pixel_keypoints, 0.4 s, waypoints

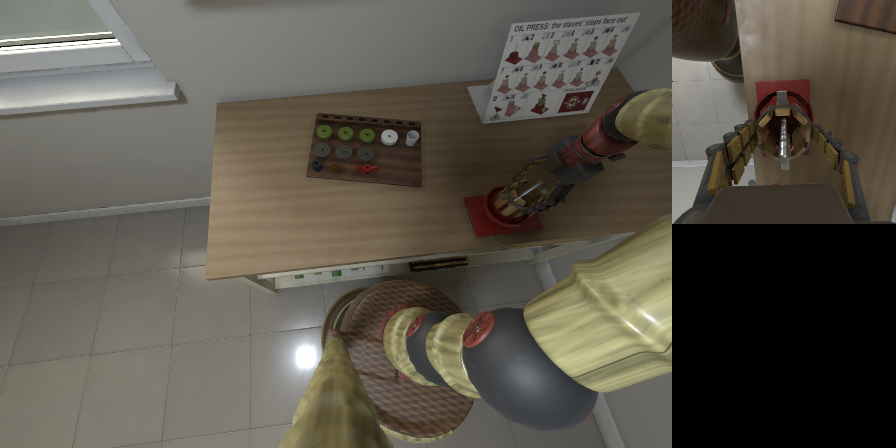R 519 -85 701, 0 36 93, -12 -93 36, 88. Base. Camera 779, 0 -36 -93

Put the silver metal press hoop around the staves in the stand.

R722416503695482499679425505 B500500500
